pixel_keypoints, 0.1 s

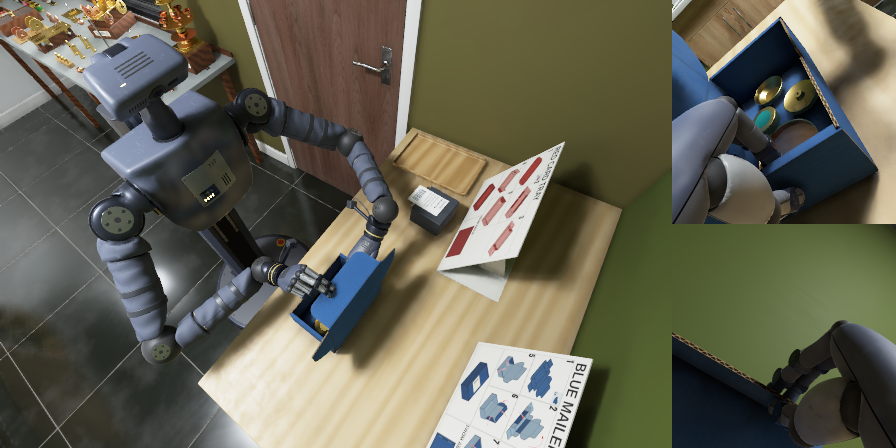R -18 163 784, 86 48 -17, 8 -45 -89, 0, tips 14 42 123, 22 56 126, 5 56 126, -10 43 55, -22 42 51. L 61 142 996, -1 64 77, 60 -61 51, 5, tips 13 -31 124, 17 -50 125, 6 -51 123, -10 -43 56, -22 -42 51. Base. Camera 969, -9 -53 -84

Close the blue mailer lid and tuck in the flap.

R452562500492602505493597497t500498500i500502500m499504500r500500500l500500500 L522533501520565498517570503t500501500i500498501m500498500r500500500l501500501 B500500500
